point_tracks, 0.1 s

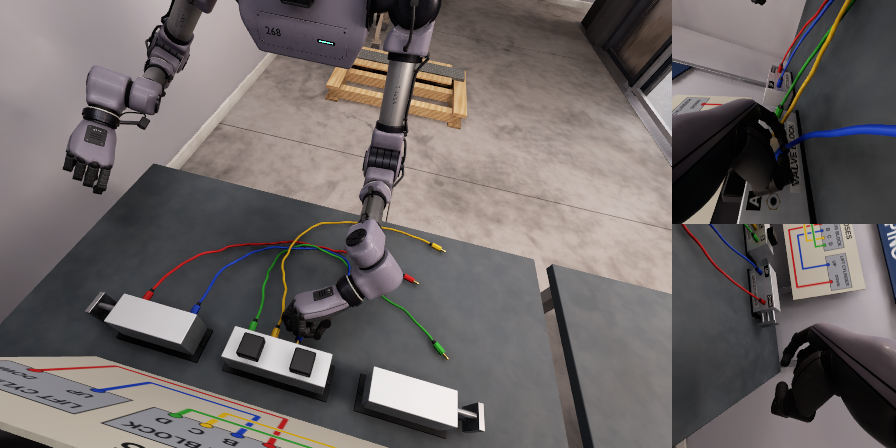R -552 -87 681, -57 73 37, 44 66 -61, 11, tips 15 28 109, 23 65 110, 5 44 74, -11 40 66, -27 37 59. L -76 238 634, -33 92 23, 94 29 20, 1, tips 15 -35 107, 22 -57 109, 5 -45 63, -12 -43 56, -28 -40 51. Base. Camera 700, 9 -60 -79
0: (105.9, 140.4, 0.636)
1: (91.2, 180.8, 0.691)
2: (90.4, 188.8, 0.671)
3: (0.015, 0.028, 0.109)
4: (0.023, 0.065, 0.110)
5: (0.005, 0.044, 0.074)
6: (-0.011, 0.040, 0.066)
7: (-0.027, 0.037, 0.059)
10: (316.6, 286.5, 0.606)
11: (303.5, 336.9, 0.636)
12: (293.9, 334.8, 0.632)
13: (0.015, -0.035, 0.107)
14: (0.022, -0.057, 0.109)
15: (0.005, -0.045, 0.063)
16: (-0.012, -0.043, 0.056)
17: (-0.028, -0.040, 0.051)
base: (0.000, 0.000, 0.000)

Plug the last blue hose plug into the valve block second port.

0: (105.2, 140.6, 0.635)
1: (90.6, 181.0, 0.689)
2: (89.8, 189.1, 0.670)
4: (0.023, 0.066, 0.109)
5: (0.005, 0.043, 0.074)
6: (-0.012, 0.041, 0.065)
7: (-0.027, 0.037, 0.060)
10: (315.8, 286.0, 0.605)
11: (302.5, 338.7, 0.628)
12: (293.2, 336.7, 0.624)
13: (0.020, -0.056, 0.097)
14: (0.021, -0.037, 0.094)
16: (-0.012, -0.042, 0.056)
17: (-0.027, -0.040, 0.051)
